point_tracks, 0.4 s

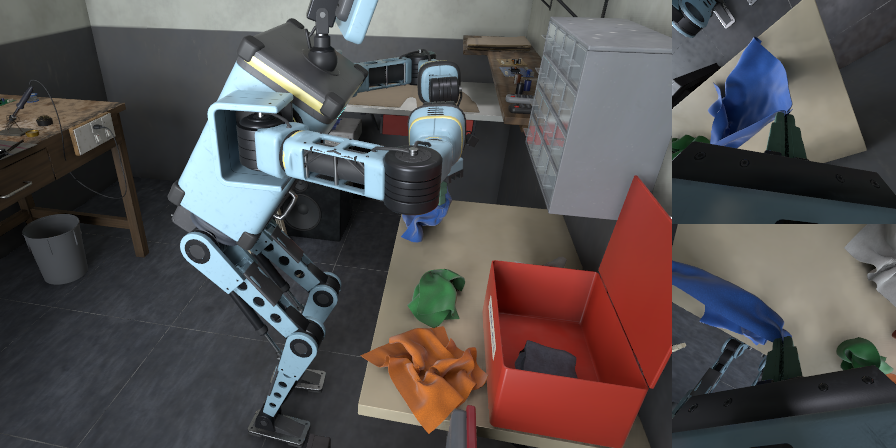R 251 -62 1193, 12 82 56, 53 42 -74, 2. L 296 -152 1350, 9 93 36, 85 -26 46, 2. Base. Camera 672, 0 -87 -49
0: (438.0, 153.0, 1.126)
1: (435.2, 195.8, 1.202)
2: (441.5, 199.3, 1.185)
10: (442.7, 124.0, 1.306)
11: (445.9, 167.0, 1.355)
12: (440.0, 168.6, 1.345)
base: (0.000, 0.000, 0.000)

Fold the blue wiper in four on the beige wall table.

0: (449.4, 170.7, 1.141)
1: (451.2, 212.1, 1.213)
2: (457.0, 214.9, 1.197)
10: (452.1, 139.8, 1.322)
11: (459.5, 181.2, 1.366)
12: (453.9, 183.4, 1.357)
